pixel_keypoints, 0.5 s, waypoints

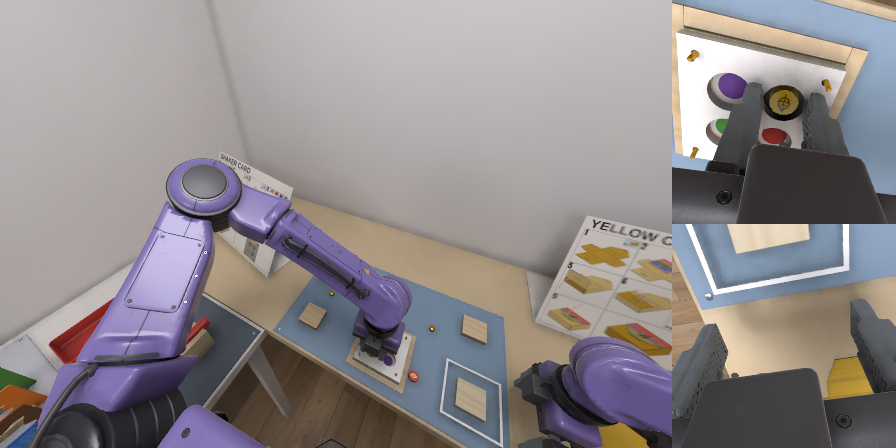R 350 350 409, 0 77 64, 47 -57 68, 94. L 88 293 528, 0 77 64, -91 -27 33, 33. Base. Camera 591, 0 -77 -64

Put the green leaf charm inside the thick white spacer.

R734758498693843498687736498 L541608525524646513546652531 B500500500
